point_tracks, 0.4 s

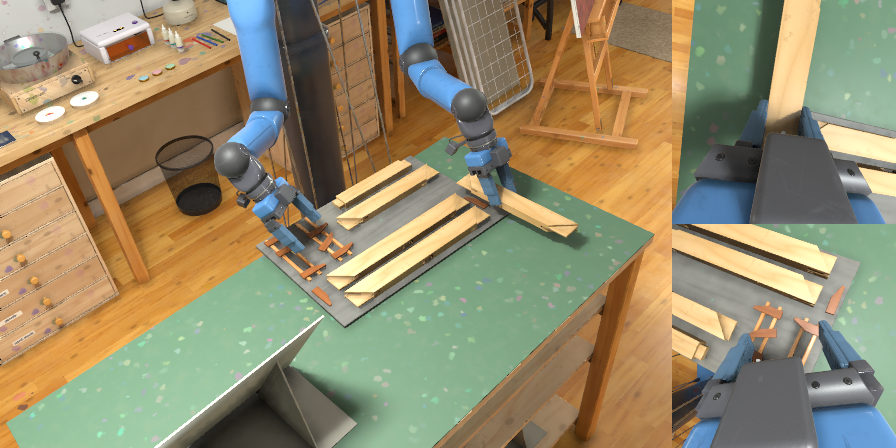R -67 15 1424, 67 67 32, -32 65 -69, 94. L 382 -68 1488, 40 87 29, -74 50 -45, 45. Base. Camera 1028, -11 -75 -65
0: (266.1, 192.7, 1.385)
1: (313.2, 213.4, 1.463)
2: (295.1, 247.5, 1.384)
10: (483.6, 146.4, 1.453)
11: (492.3, 200.2, 1.474)
12: (509.9, 186.8, 1.503)
base: (0.000, 0.000, 0.000)

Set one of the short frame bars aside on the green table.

0: (266.1, 192.8, 1.385)
1: (313.2, 213.5, 1.463)
2: (295.1, 247.6, 1.385)
10: (540.4, 138.0, 1.453)
11: (532.7, 191.8, 1.480)
12: (556.3, 188.2, 1.480)
